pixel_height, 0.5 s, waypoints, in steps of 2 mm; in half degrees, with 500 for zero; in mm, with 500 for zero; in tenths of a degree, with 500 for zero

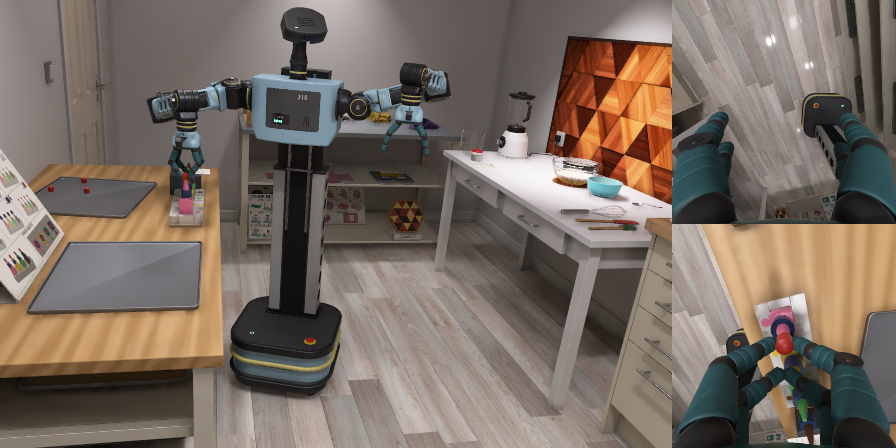R -426 481 1736, 0 100 0, -100 0 4, 13, tips 19 -14 131, 19 15 130, -19 7 128, -19 -6 128. L 240 359 1755, 0 100 0, -99 0 15, 112, tips 19 66 131, 19 -66 131, -19 -66 131, -19 66 131. Base. Camera 1482, 2 33 94, 100 -7 0

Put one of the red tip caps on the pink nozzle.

R186176495500500500487t500507497i500489495m500496498r500504498 L404147562 B500500500
